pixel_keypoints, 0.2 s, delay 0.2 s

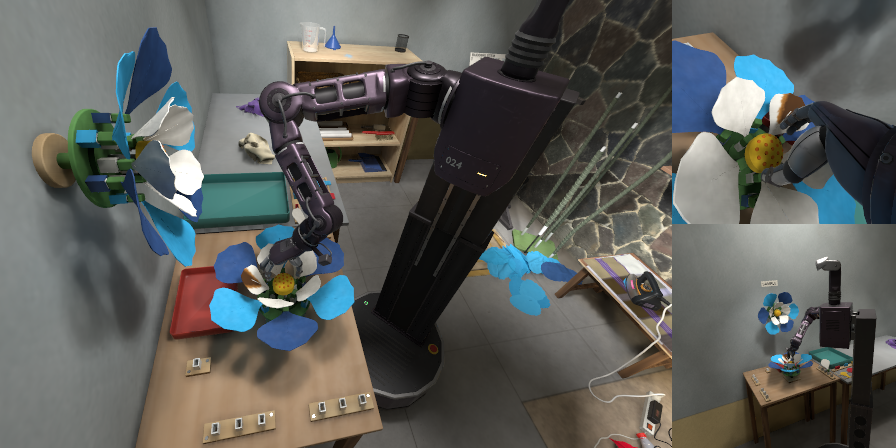R -133 127 761, -9 71 70, -98 4 -17, 59, tips 13 4 104, 20 75 106, 5 75 105, -8 34 56, -17 33 50. Base. Camera 809, 10 -71 -70

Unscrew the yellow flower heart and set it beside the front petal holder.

R446542534458586524436584537t500509500i500497500m500492500r500500500l499499500 B500500500
